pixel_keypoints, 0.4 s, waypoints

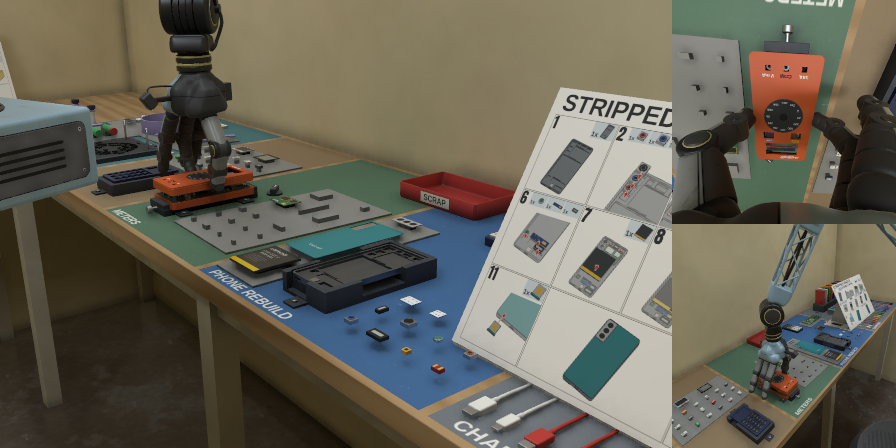R -234 -91 1338, 3 95 32, -59 -24 77, 72, tips 0 -50 175, 30 102 173, 0 46 177, -30 107 171. Camera 390, -2 -95 -32

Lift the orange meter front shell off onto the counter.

R362306497377414501357402492t500543488i500493503m500439475r500499500
